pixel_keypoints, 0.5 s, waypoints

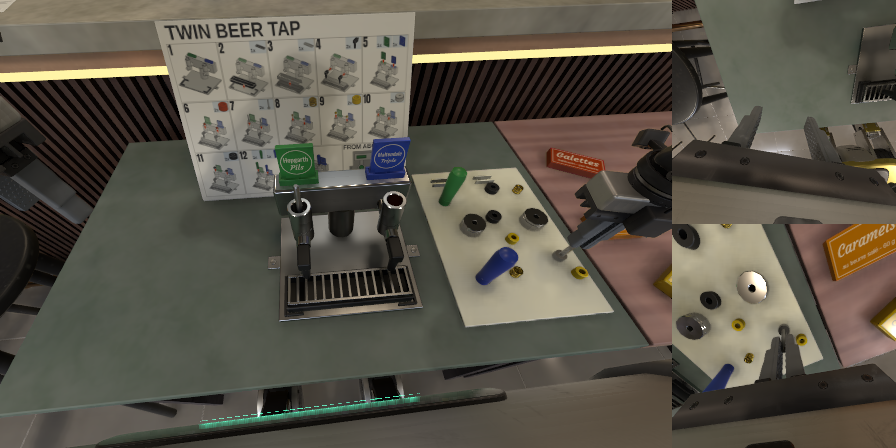R 392 24 428, 0 57 82, 99 13 -9, 6. L -302 -22 281, 0 57 82, 97 20 -14, 59. Base. Head -6 55. Camera 428, 0 -57 -82

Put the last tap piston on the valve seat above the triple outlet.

R773346263689464323706466323 L101300500 B500500500 E499500
